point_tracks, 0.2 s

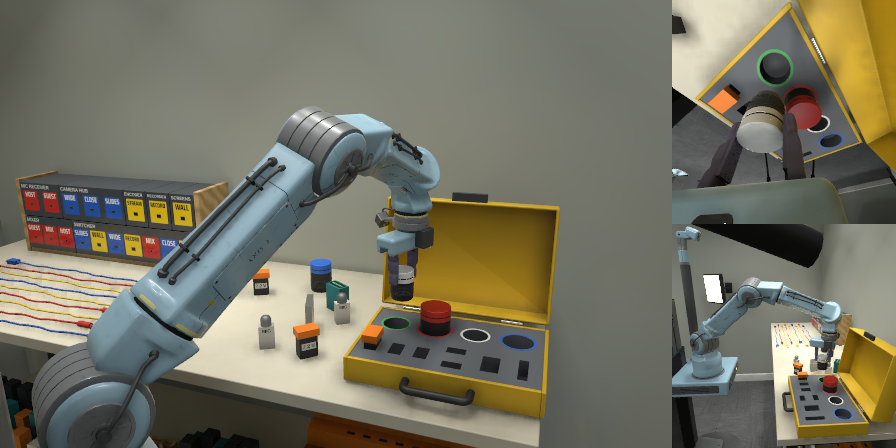R 143 93 1064, 1 96 27, 72 -20 67, 43. Base. Camera 544, -2 -96 -27
0: (410.4, 210.8, 1.031)
1: (398.5, 274.9, 1.043)
2: (418.8, 266.6, 1.085)
base: (0.000, 0.000, 0.000)

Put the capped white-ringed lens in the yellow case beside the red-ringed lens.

0: (442.2, 208.3, 1.013)
1: (431.3, 272.8, 1.029)
2: (448.8, 265.9, 1.063)
